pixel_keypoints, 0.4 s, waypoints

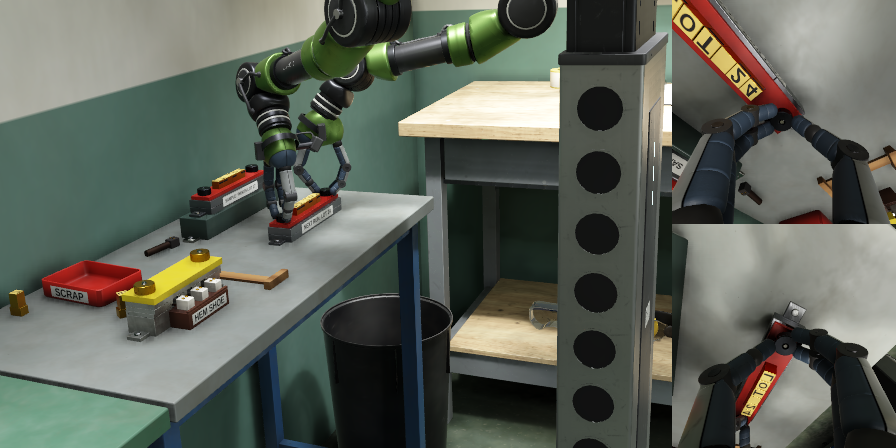R -22 -73 1813, 7 95 29, 99 -10 8, 17, tips 0 -18 144, 12 16 146, -12 16 146. L -94 -22 1660, 6 95 30, 36 26 -90, 16, tips 0 17 144, 12 -16 146, -12 -18 146. Base. Camera 519, -6 -95 -30

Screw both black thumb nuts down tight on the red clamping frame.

R483354499480448491495440506t500498500i500502500m500502500 L442383500457482504437478496t500503500i500498500m500498500 B500500500
